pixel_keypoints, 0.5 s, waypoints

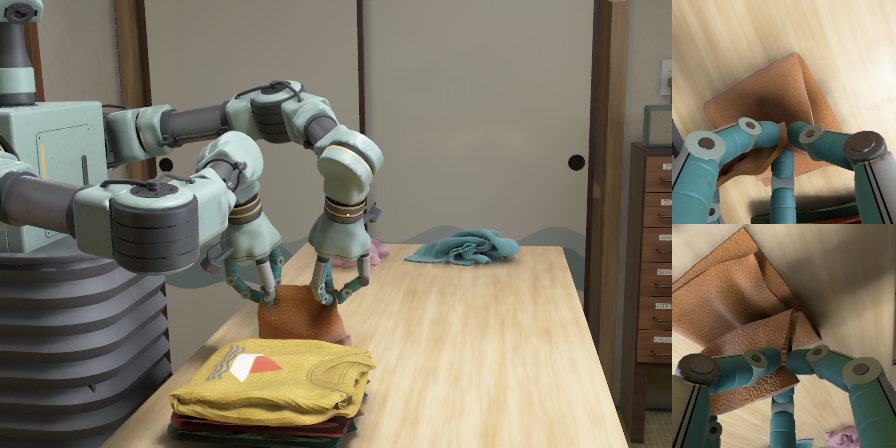R -114 115 1290, 17 86 49, -44 -38 82, 4, tips 0 -11 143, 7 6 143, -9 4 144. L -6 112 1288, -11 85 51, 99 16 -5, 6, tips 0 11 145, 10 -5 144, -9 -6 144. Base. Camera 1290, -3 -98 -20

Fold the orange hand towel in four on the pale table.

R411564473433650492425632492t500516491i480486485m523488483 L508563474505640493494637492t500493497i491505495m509506495 B500500500
